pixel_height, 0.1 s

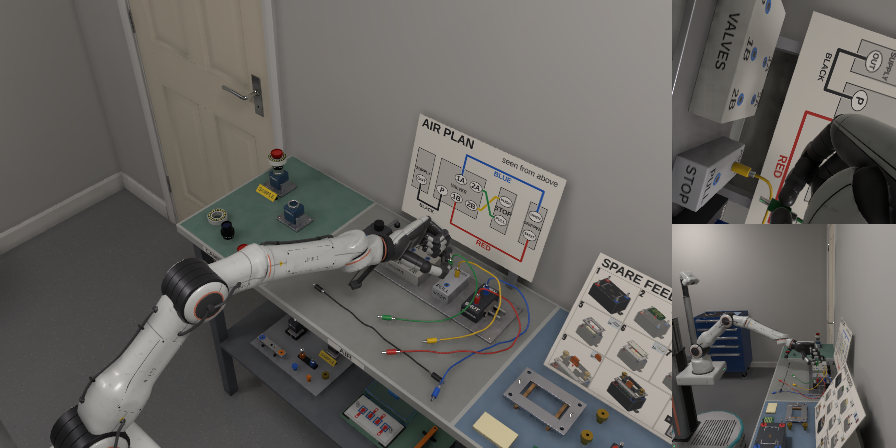R 274 1184 1181, 90 38 -22, 24 1 97, 0, tips 26 52 155, 26 78 156, 10 65 88, -14 62 79, -31 59 72. Base. Camera 1307, -1 66 75, 100 1 0

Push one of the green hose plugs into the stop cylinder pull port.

R452268102500499499501t502511495i502490494m500500500r500499500l500500500 B500500500
